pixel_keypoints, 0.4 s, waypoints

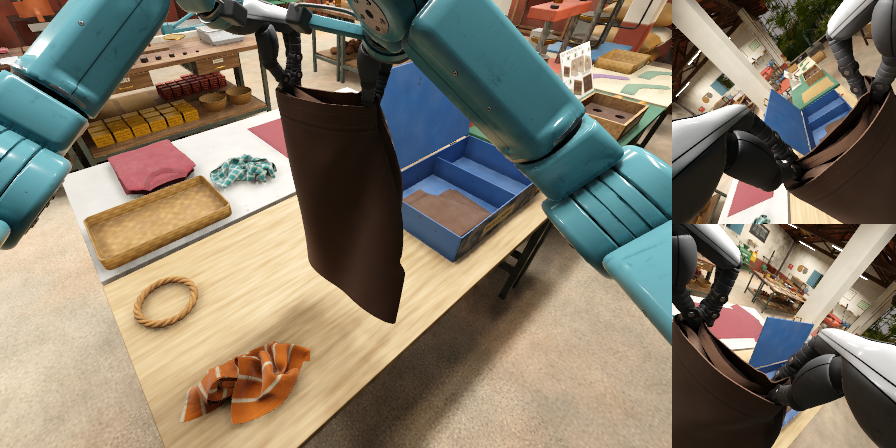R 49 -183 486, -9 52 85, 31 -79 52, 0, tips 15 37 125, 22 50 125, 6 51 126. L -71 -231 531, 20 62 76, -58 70 -41, 0, tips 16 -36 124, 21 -49 125, 3 -47 122. Base. Head 0 42. Camera 794, 0 -74 -67

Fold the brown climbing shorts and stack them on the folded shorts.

R552162474531305479535293480t507545474i496471483m499486491 L426143477450276481458266482t505458477i496529483m503508496 B500500500 E500501
